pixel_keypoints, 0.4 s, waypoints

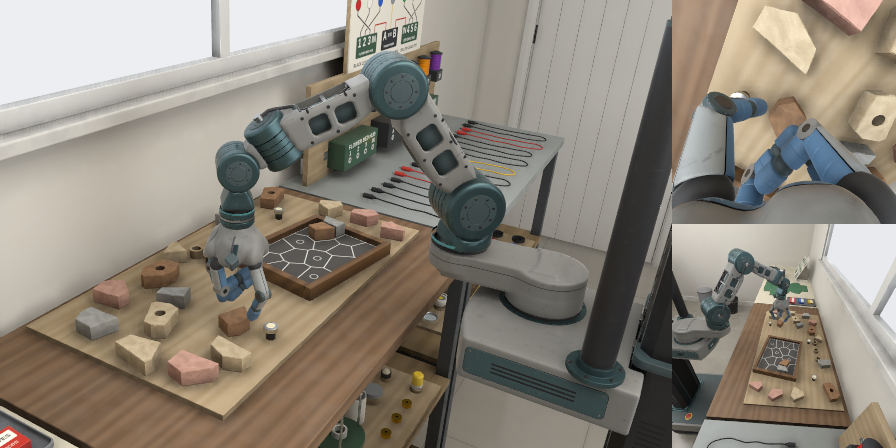R -179 141 1210, -6 90 42, -74 -33 59, 61, tips 0 -41 158, -23 0 97, 0 39 158, 15 0 130. Base. Camera 719, 6 -90 -42

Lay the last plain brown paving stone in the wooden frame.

R401544509415643510388619507t500499500i499500502m500501500r502500497 B500500500
